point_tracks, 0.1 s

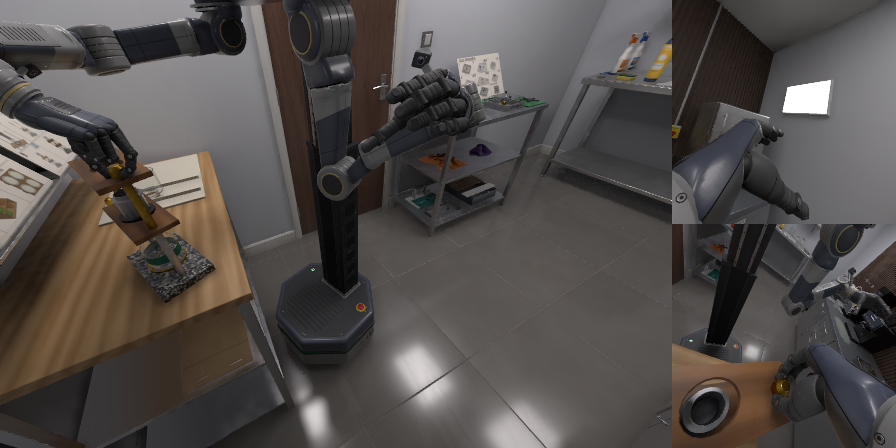R -420 -103 497, 5 78 62, 97 -18 14, 18, tips 14 29 124, 24 61 126, 6 62 125, -10 40 61, -21 39 56. L 55 -117 310, -84 52 -17, -14 9 99, 96, tips 15 12 123, 21 -106 124, 4 -106 125, -13 -107 122, -28 -104 102. Base. Camera 1385, -5 -78 -62
0: (73.4, 102.3, 0.422)
1: (105.5, 170.7, 0.494)
2: (126.9, 167.7, 0.500)
3: (0.014, 0.029, 0.124)
4: (0.024, 0.061, 0.126)
5: (0.006, 0.062, 0.125)
6: (-0.010, 0.040, 0.061)
7: (-0.021, 0.039, 0.056)
10: (457.0, 83.1, 0.330)
11: (367.9, 144.5, 0.368)
12: (399.6, 98.9, 0.253)
13: (0.015, 0.012, 0.123)
14: (0.021, -0.106, 0.124)
15: (0.004, -0.106, 0.125)
16: (-0.013, -0.107, 0.122)
17: (-0.028, -0.104, 0.102)
base: (0.000, 0.000, 0.000)

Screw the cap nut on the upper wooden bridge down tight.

0: (73.7, 103.4, 0.423)
1: (111.3, 170.0, 0.499)
2: (121.6, 170.0, 0.496)
3: (0.016, 0.045, 0.119)
4: (0.022, 0.052, 0.123)
5: (0.006, 0.055, 0.122)
6: (-0.010, 0.040, 0.059)
7: (-0.021, 0.039, 0.054)
10: (456.6, 82.7, 0.330)
11: (367.7, 144.3, 0.368)
12: (399.0, 98.6, 0.253)
